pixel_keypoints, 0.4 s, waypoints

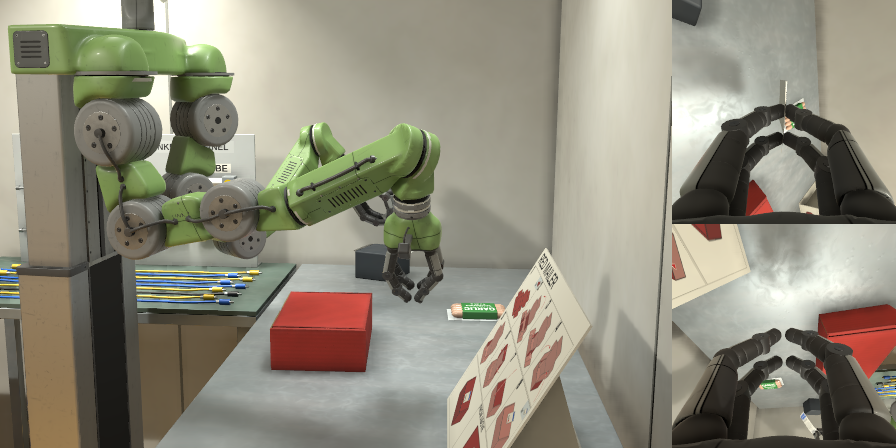R 132 109 1397, 7 87 49, -97 -5 22, 4, tips 18 -10 146, 18 9 147, -18 9 146, -18 -10 147. L 126 -17 1999, 68 73 3, 67 -62 -40, 0, tips 19 7 146, 18 -5 147, -18 -7 145, -18 5 146. Base. Camera 531, -1 -98 -17

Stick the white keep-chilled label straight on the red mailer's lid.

R575503500584595499568594500t500500501i500500500m500500500r500500500 L517449450559496450554505449t500490495i500512495m500510496r500488494 B500500500
